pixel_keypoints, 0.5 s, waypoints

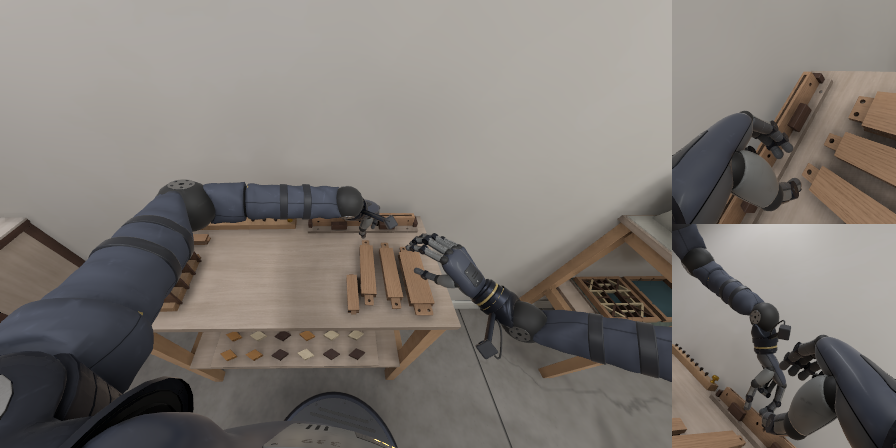R 189 84 533, -61 -11 78, -36 -85 -40, 57, tips 15 11 125, 21 83 126, 4 83 125, -12 84 122, -28 86 109. L 97 17 703, 2 65 76, -53 65 -54, 32, tips 15 -23 124, 24 -70 125, 6 -71 126, -10 -40 66, -22 -39 60. Base. Head 12 47. Camera 617, 0 -68 -73

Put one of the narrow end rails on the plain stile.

R633572500582572503575530497t500500500i500500500m500501500r500500500l500500500 L535486476522534479540525464t500500500i500500500m501500500r500500499l500500500 B500500500 E501500
